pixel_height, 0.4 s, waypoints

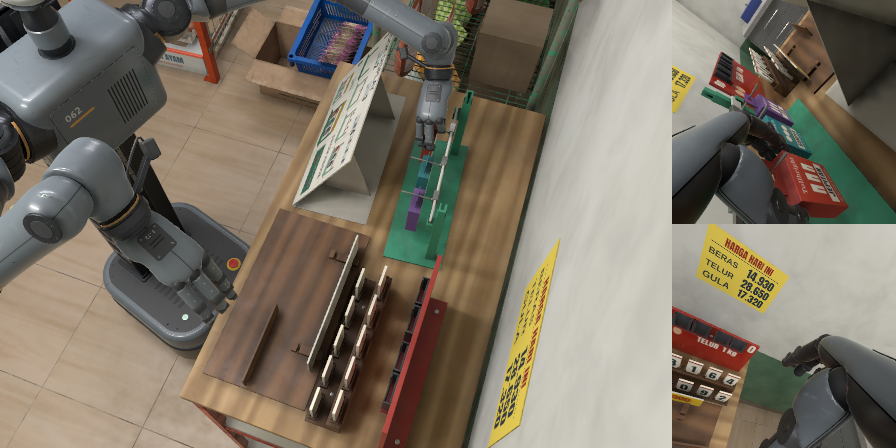R -219 799 346, 0 100 0, 79 0 -61, 96, tips 17 -13 122, 29 106 123, 6 107 125, -18 107 121. L 205 1177 880, 21 97 -8, 29 2 96, 59, tips 16 -9 124, 27 -84 125, 6 -84 124, -14 -43 56. Camera 1323, -2 88 47, 100 2 0

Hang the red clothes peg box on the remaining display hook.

R194276524 L433133143500499498485t501487499i499507500m500506499r500500500
